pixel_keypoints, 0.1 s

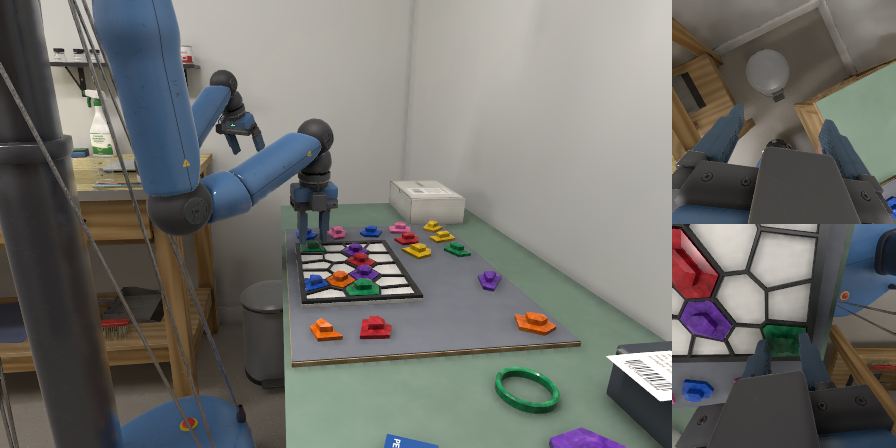R -52 29 955, -4 92 38, -95 8 -30, 36. L -274 -229 1340, 19 74 65, 87 18 -46, 94. Base. Camera 377, 1 -95 -31

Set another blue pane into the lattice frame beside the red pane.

R483433510495508511467512508 L400339500 B500500500
